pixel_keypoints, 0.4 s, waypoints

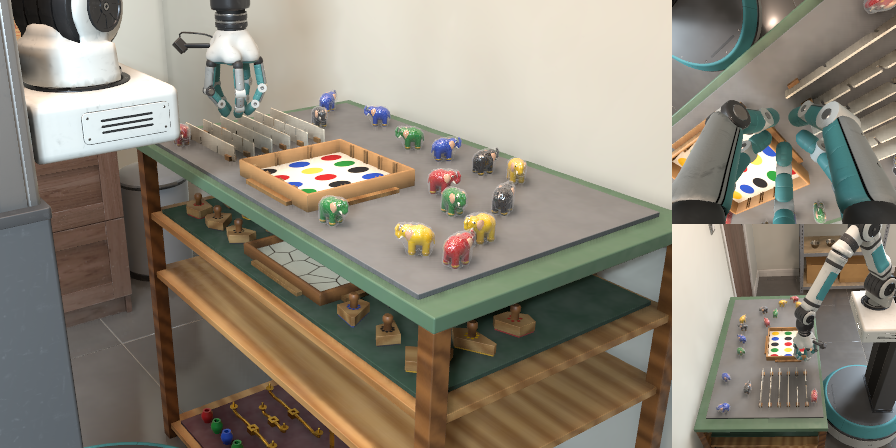R -191 -222 1598, 1 93 38, 82 -22 53, 27, tips 0 -21 147, 21 -7 146, 12 17 147, -13 18 147, -21 -7 146. Base. Camera 522, 0 -92 -38

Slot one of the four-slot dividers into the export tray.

R378216567371308565393302566t500500500i500500501m500501500r500500500l500500501 B500500500
